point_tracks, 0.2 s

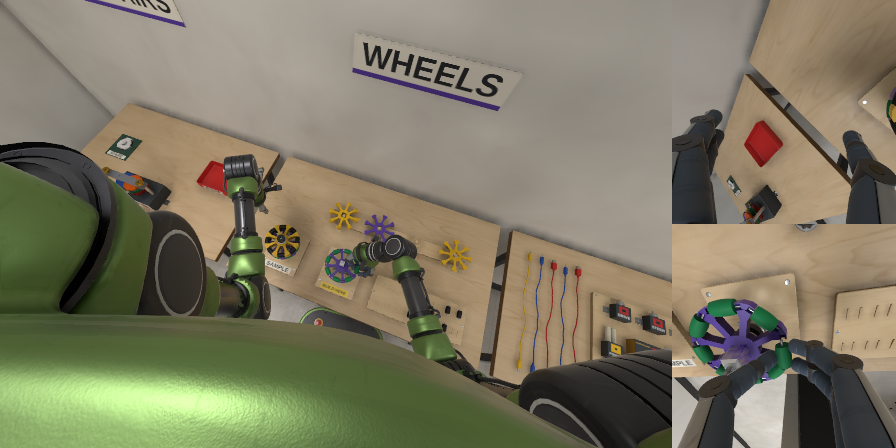R 77 160 942, -18 52 83, 90 43 -7, 12, tips 0 -15 145, 12 13 147, -12 14 146. L -264 -118 945, -8 -17 98, 12 98 18, 126, tips 0 75 145, 12 -74 147, -12 -74 147. Base. Camera 1033, 0 -40 -91
0: (366.1, 253.6, 0.842)
1: (352.7, 266.0, 0.943)
2: (360.7, 269.9, 0.941)
3: (0.000, -0.015, 0.145)
4: (0.012, 0.013, 0.147)
5: (-0.012, 0.014, 0.146)
10: (253.8, 191.9, 0.827)
11: (264.6, 210.1, 0.958)
12: (257.6, 169.3, 0.931)
13: (0.000, 0.075, 0.145)
14: (0.012, -0.074, 0.147)
15: (-0.012, -0.074, 0.147)
base: (0.000, 0.000, 0.000)

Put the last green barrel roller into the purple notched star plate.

0: (365.9, 254.0, 0.845)
1: (354.1, 267.0, 0.946)
2: (359.1, 269.5, 0.944)
3: (0.000, -0.008, 0.143)
4: (0.012, 0.006, 0.144)
5: (-0.012, 0.007, 0.143)
10: (253.8, 192.0, 0.827)
11: (264.6, 210.1, 0.958)
12: (257.5, 169.3, 0.931)
